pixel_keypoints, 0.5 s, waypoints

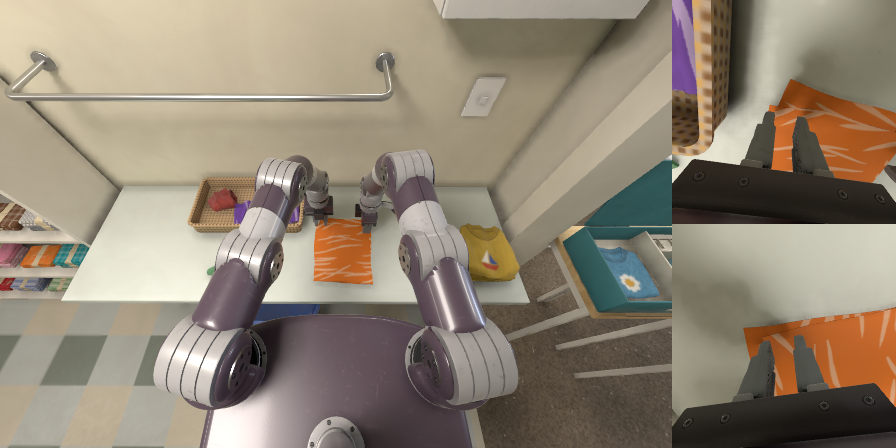R 110 8 985, 0 54 84, -3 84 -54, 25. L -55 -10 995, 2 53 85, 100 -3 0, 24. Base. Head 0 57. Camera 875, 0 -54 -84

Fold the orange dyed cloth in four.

R531472504528494504529510504 L482466502
